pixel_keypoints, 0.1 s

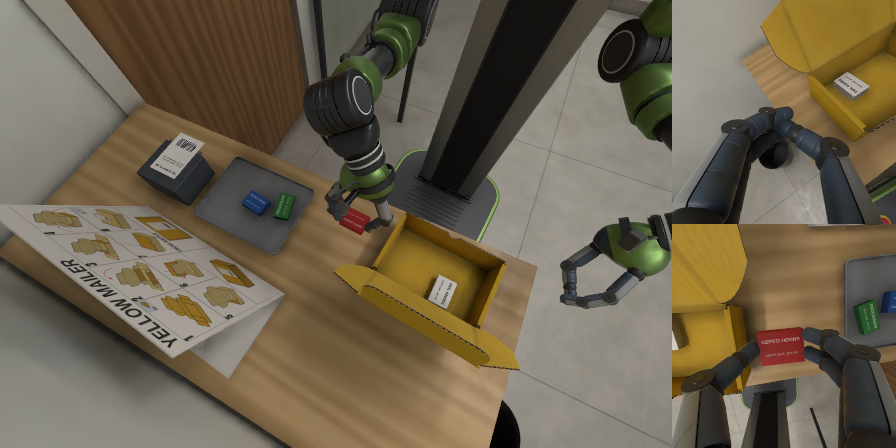R 34 -12 600, -14 53 84, -86 -48 16, 45, tips 0 -34 145, 12 28 147, -12 28 146. L 387 122 514, -59 75 31, -42 -61 68, 0, tips 0 -3 141, 12 1 144, -12 1 144. Base. Camera 670, -5 -41 -91

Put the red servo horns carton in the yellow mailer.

R566461470557527477534507474t500511498i500491498m500492498 L795530500725600503738618497t500481487i500516490m500516490 B500500500
